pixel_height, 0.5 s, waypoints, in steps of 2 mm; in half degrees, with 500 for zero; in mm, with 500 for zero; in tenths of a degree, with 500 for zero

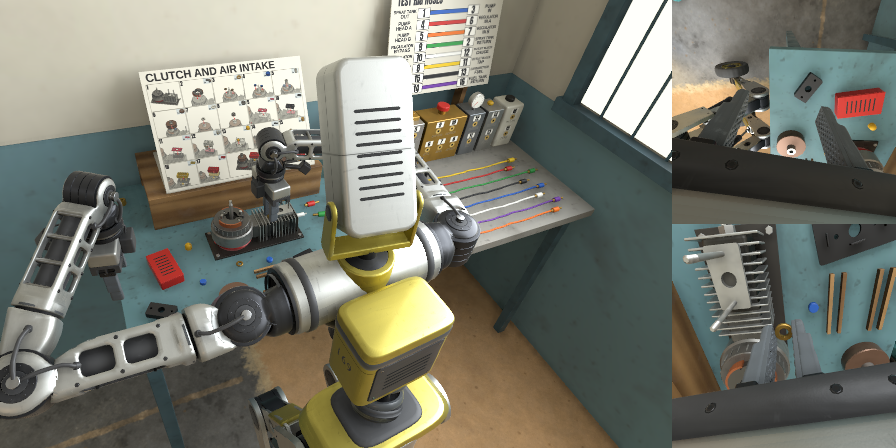R -82 814 884, 1 100 0, 55 -1 -84, 17. L -336 720 573, 0 100 0, -25 0 97, 69. Base. Camera 1696, 7 68 73, 99 -10 0

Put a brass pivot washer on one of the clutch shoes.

R240204442501515500483 L117277488500500500500 B500500500
